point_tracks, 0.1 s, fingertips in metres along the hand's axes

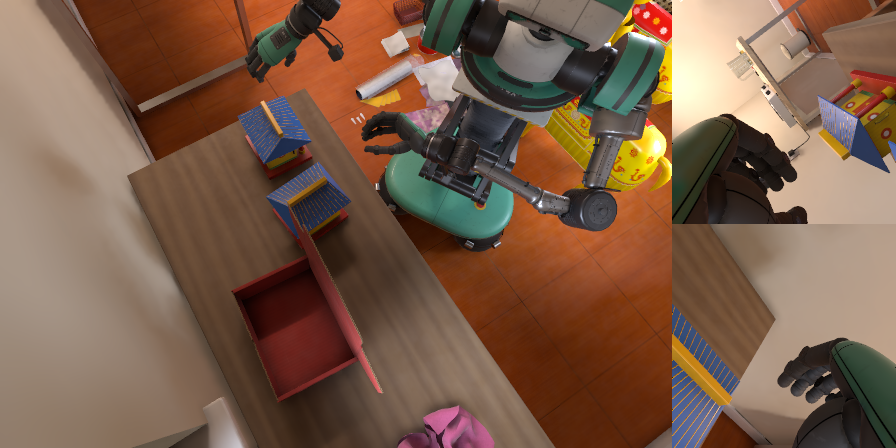R -151 -376 1048, -22 8 97, -83 51 -23, 63, tips 15 8 125, 21 86 125, 4 86 125, -12 86 122, -28 88 110. L 78 -194 1024, -98 18 10, 11 86 -50, 21, tips 15 -29 124, 21 -65 126, 4 -65 125, -13 -65 122, -28 -67 109. Base. Camera 1135, 0 -34 -94
0: (277.1, 44.9, 0.932)
1: (287.4, 61.3, 1.058)
2: (258.0, 75.9, 1.039)
3 thumb: (0.015, 0.008, 0.125)
4 index: (0.021, 0.086, 0.125)
5 middle: (0.004, 0.086, 0.125)
6 ring: (-0.012, 0.086, 0.122)
7 little: (-0.028, 0.088, 0.110)
10: (418.4, 130.9, 1.011)
11: (369.3, 148.0, 1.013)
12: (366.8, 134.6, 1.034)
13 thumb: (0.015, -0.029, 0.124)
14 index: (0.021, -0.065, 0.126)
15 middle: (0.004, -0.065, 0.125)
16 ring: (-0.013, -0.065, 0.122)
17 little: (-0.028, -0.067, 0.109)
base: (0.000, 0.000, 0.000)

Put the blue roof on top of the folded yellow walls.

done
